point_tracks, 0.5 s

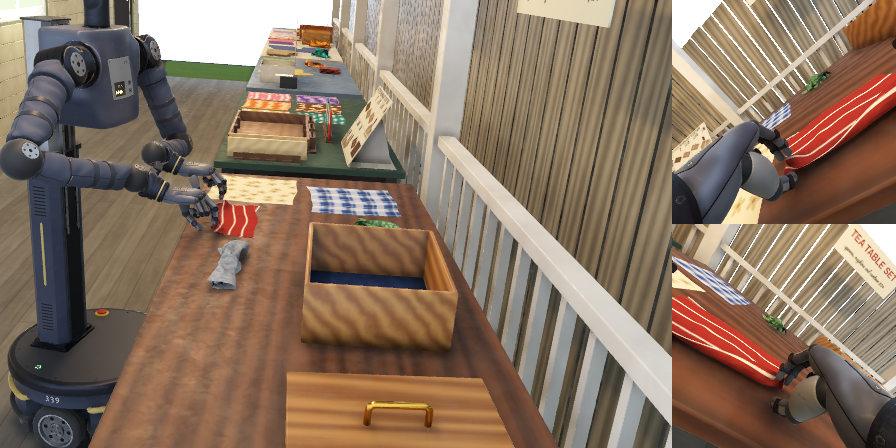R -355 -2 1901, 41 85 34, 91 -41 -8, 24, tips 15 27 125, 24 66 125, 6 66 125, -10 41 66, -22 39 60. L -370 -82 2121, 41 85 33, -91 41 8, 23, tips 15 -28 124, 24 -66 125, 6 -66 125, -10 -41 66, -22 -39 60. Base. Camera 686, 8 -94 -33
0: (184.0, 184.1, 1.861)
1: (198.0, 225.4, 1.903)
2: (212.3, 218.9, 1.900)
3: (0.015, 0.027, 0.125)
4: (0.024, 0.066, 0.125)
5: (0.006, 0.066, 0.125)
6: (-0.010, 0.041, 0.066)
7: (-0.022, 0.039, 0.060)
10: (195.2, 161.7, 2.081)
11: (207.7, 199.1, 2.123)
12: (220.2, 193.4, 2.119)
13: (0.015, -0.028, 0.124)
14: (0.024, -0.066, 0.125)
15: (0.006, -0.066, 0.125)
16: (-0.010, -0.041, 0.066)
17: (-0.022, -0.039, 0.060)
base: (0.000, 0.000, 0.000)

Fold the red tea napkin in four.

0: (188.0, 164.3, 1.841)
1: (194.3, 207.6, 1.884)
2: (209.6, 203.1, 1.888)
3: (0.015, 0.028, 0.125)
7: (-0.021, 0.039, 0.059)
10: (199.8, 143.7, 2.066)
11: (205.1, 183.1, 2.106)
12: (218.4, 180.1, 2.101)
